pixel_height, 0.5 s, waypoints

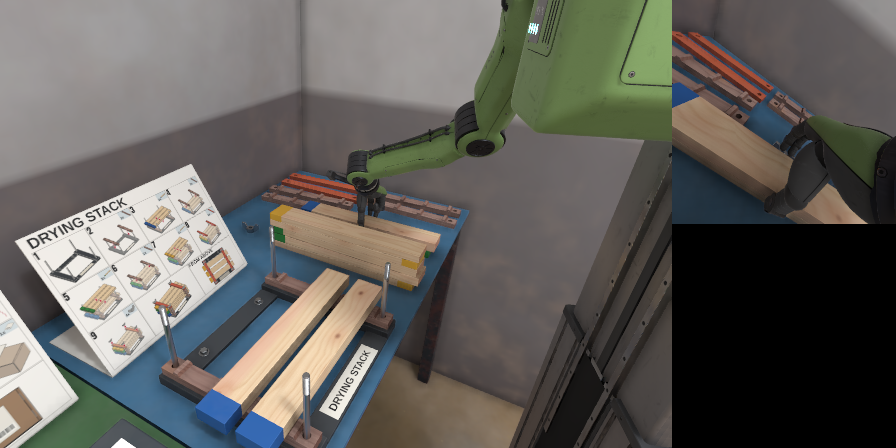R 104 554 1004, 0 100 1, 45 -1 89, 67, tips 15 5 125, 24 88 126, 6 88 126, -10 40 66. Base. Camera 609, 1 50 87, 100 -3 0

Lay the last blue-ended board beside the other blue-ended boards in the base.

R366220049499500501492t500504500i500496500m500495500r500500500 B500500500
